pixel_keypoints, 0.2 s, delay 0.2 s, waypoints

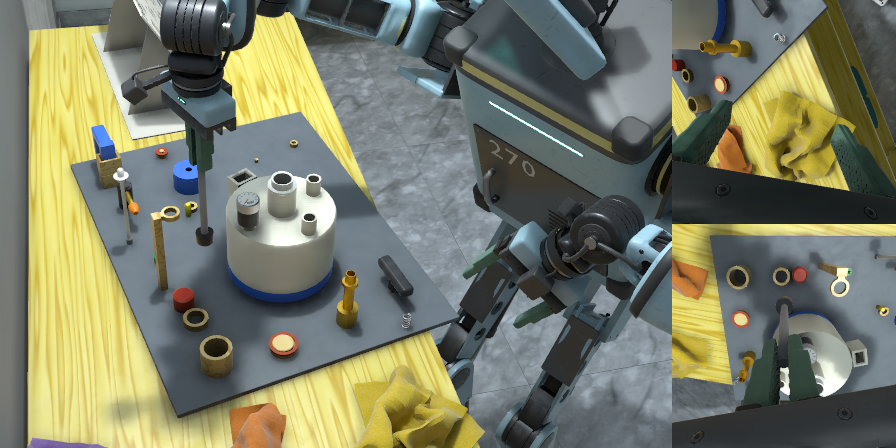R -188 -90 1225, -6 75 66, -64 -54 55, 9. L 225 99 1230, -51 44 74, 72 69 8, 90. Base. Camera 1911, 6 -74 -67

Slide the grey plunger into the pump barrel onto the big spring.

R404205504410324507401314503 L719550501687644500632564500 B500500500
